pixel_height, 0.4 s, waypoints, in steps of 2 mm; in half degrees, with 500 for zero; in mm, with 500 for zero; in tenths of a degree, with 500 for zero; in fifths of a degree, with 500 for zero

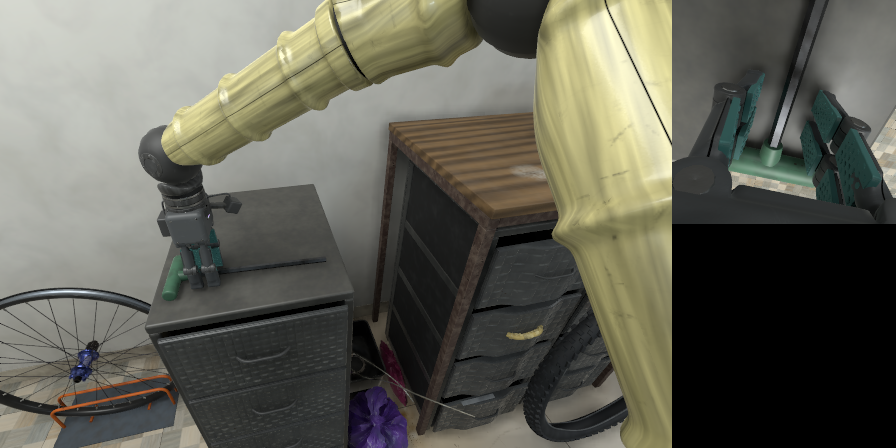R -248 416 454, -1 100 0, 19 0 -98, 45. Base. Head 8 34. Camera 1290, 0 57 82, 100 0 0

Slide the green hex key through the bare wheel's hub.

R205268437500501500460 B500500500
